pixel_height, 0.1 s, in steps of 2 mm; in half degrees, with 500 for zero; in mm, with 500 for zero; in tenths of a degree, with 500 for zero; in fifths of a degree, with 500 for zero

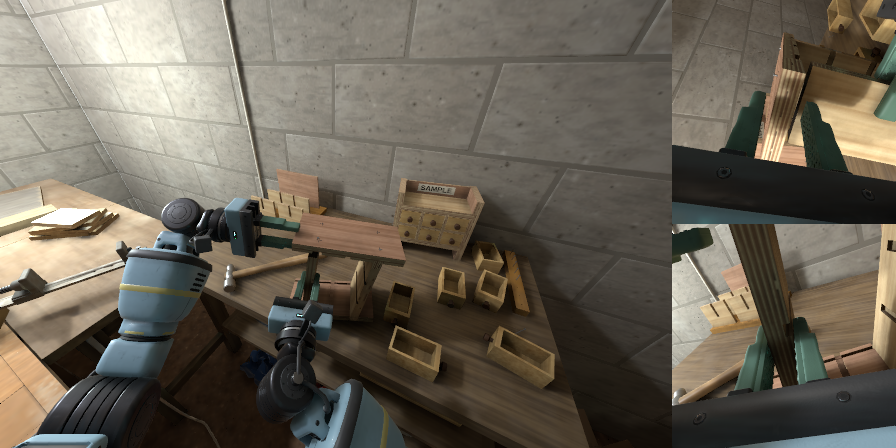R -57 382 341, 7 0 100, 98 16 -7, 18. L -86 273 356, 99 13 -8, -13 99 0, 33. Base. Head -4 35. Camera 1331, 0 57 82, 100 0 0

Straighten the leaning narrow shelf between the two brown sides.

R309278474500500499482 L275232531500501501507 B500500500 E501500
